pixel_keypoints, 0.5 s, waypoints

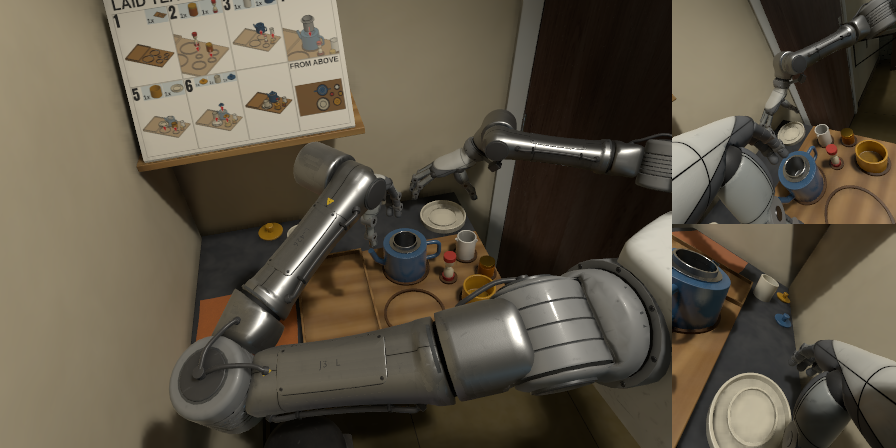R 285 -69 1233, 7 73 67, -98 -8 20, 104, tips 7 -26 126, 25 126 126, 6 128 125, -11 128 122. L 95 3 912, 26 76 60, -44 64 -63, 76, tips 11 -4 134, 25 -97 136, 6 -97 135, -11 -43 71. Base. Camera 1744, -11 -74 -67

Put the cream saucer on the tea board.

R609404501629463502581456501t500501500i500501500m500500501r500500500 L447352430456462434464412455t500500500i500499500m500500500r500500500 B500500500
